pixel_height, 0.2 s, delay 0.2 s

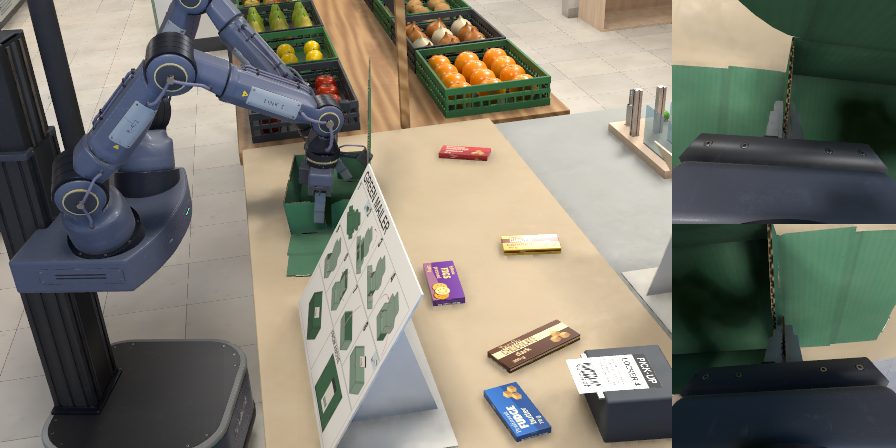R -106 814 1572, -15 99 1, -4 0 -100, 3. L -49 837 1819, 47 88 -2, -3 0 -100, 3. Base. Camera 859, -4 47 88, 100 9 0

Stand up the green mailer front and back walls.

R320214047500500499521 L349177009500500496502 B500500500
